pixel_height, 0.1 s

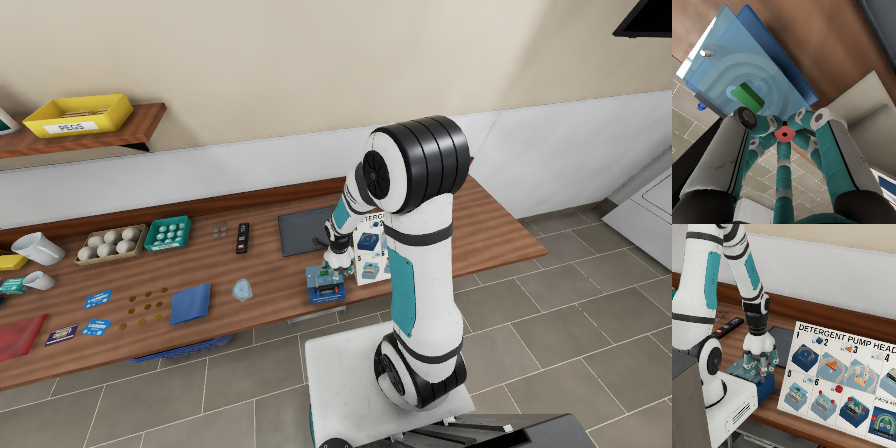R 12 763 420, 1 100 0, 100 -1 10, 19, tips 0 -17 144, 18 -5 145, 10 15 145, -10 14 145, -16 -4 144. Base. Camera 881, 0 76 65, 100 0 0

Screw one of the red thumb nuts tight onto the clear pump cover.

R338268120501552500485t500510495i485505490m491487491r510489491l515502491 B500500500
